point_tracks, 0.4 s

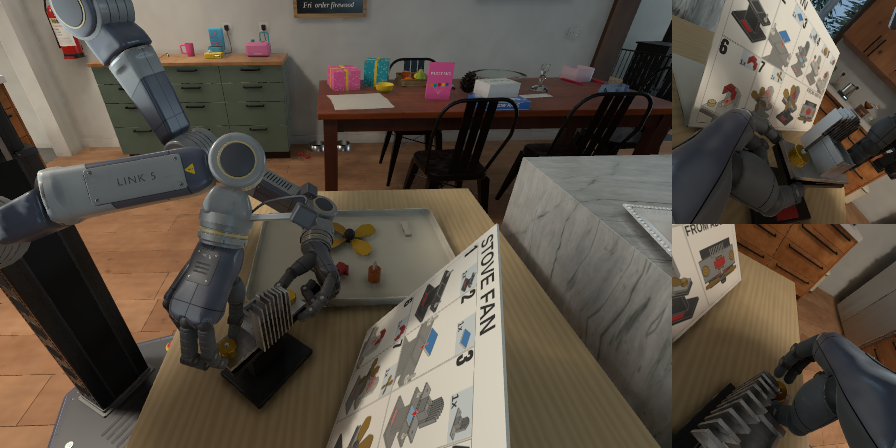R -146 159 452, 1 83 56, -35 53 -77, 26, tips 13 27 124, 24 68 125, 6 69 125, -9 40 62, -22 40 57. L -74 130 550, -60 58 -55, -79 -34 51, 28, tips 16 -19 124, 16 -79 125, 7 -45 63, -10 -43 56, -22 -42 51. Base. Camera 497, -1 -83 -56
0: (204.4, 275.8, 0.384)
1: (235.0, 329.6, 0.470)
2: (213.8, 357.7, 0.434)
3: (0.013, 0.027, 0.124)
4: (0.024, 0.068, 0.125)
5: (0.006, 0.069, 0.125)
6: (-0.009, 0.040, 0.062)
7: (-0.022, 0.040, 0.057)
10: (334.0, 256.4, 0.616)
11: (278.3, 296.9, 0.562)
12: (300.1, 310.7, 0.538)
13: (0.016, -0.019, 0.124)
14: (0.016, -0.079, 0.125)
15: (0.007, -0.045, 0.063)
16: (-0.010, -0.043, 0.056)
17: (-0.022, -0.042, 0.051)
base: (0.000, 0.000, 0.000)

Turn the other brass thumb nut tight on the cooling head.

0: (204.1, 275.8, 0.386)
1: (223.3, 328.7, 0.472)
2: (225.6, 359.2, 0.433)
3: (0.016, 0.024, 0.124)
5: (0.007, 0.069, 0.125)
6: (-0.009, 0.040, 0.065)
7: (-0.022, 0.040, 0.058)
10: (333.7, 256.5, 0.615)
11: (281.1, 299.1, 0.558)
12: (296.1, 308.6, 0.541)
13: (0.020, -0.053, 0.113)
14: (0.019, -0.045, 0.115)
15: (0.007, -0.044, 0.063)
16: (-0.011, -0.043, 0.056)
17: (-0.021, -0.042, 0.051)
